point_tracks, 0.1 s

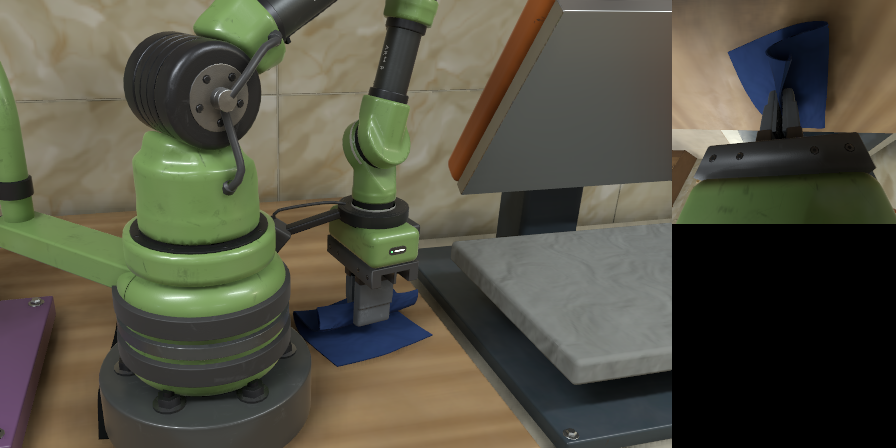R 34 89 683, -3 93 38, -45 -35 82, 3. Camera 369, 3 -92 -38
0: (373.1, 200.0, 0.638)
1: (373.0, 312.9, 0.673)
2: (362.1, 302.8, 0.693)

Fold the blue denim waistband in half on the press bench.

0: (373.2, 199.9, 0.638)
1: (382.9, 322.0, 0.657)
2: (353.2, 294.5, 0.709)
